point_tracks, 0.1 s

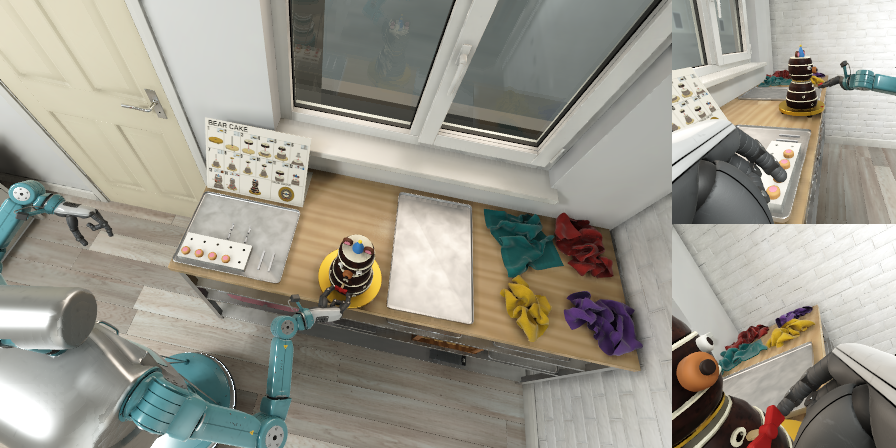R 12 229 1160, 36 -56 74, 91 38 -15, 25, tips 16 19 124, 15 74 125, 6 44 65. L -767 43 1114, 29 87 40, -93 36 -11, 44, tips 15 -6 124, 15 -87 126, 6 -44 75. Base. Camera 1263, 7 -49 -87
0: (325.0, 319.1, 1.071)
1: (332.6, 288.7, 1.164)
2: (344.8, 294.3, 1.157)
3: (0.016, 0.019, 0.124)
4: (0.015, 0.074, 0.125)
5: (0.006, 0.044, 0.065)
10: (74.4, 202.9, 1.067)
11: (86.2, 240.0, 1.111)
12: (106.2, 232.8, 1.118)
13: (0.015, -0.006, 0.124)
14: (0.015, -0.087, 0.126)
15: (0.006, -0.044, 0.075)
base: (0.000, 0.000, 0.000)

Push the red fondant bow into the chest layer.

0: (325.7, 319.4, 1.072)
1: (335.8, 289.9, 1.162)
2: (343.8, 293.7, 1.158)
3: (0.016, 0.025, 0.123)
4: (0.016, 0.068, 0.124)
10: (74.3, 202.9, 1.067)
11: (86.1, 240.0, 1.111)
12: (106.2, 232.8, 1.118)
13: (0.015, -0.006, 0.125)
14: (0.015, -0.087, 0.125)
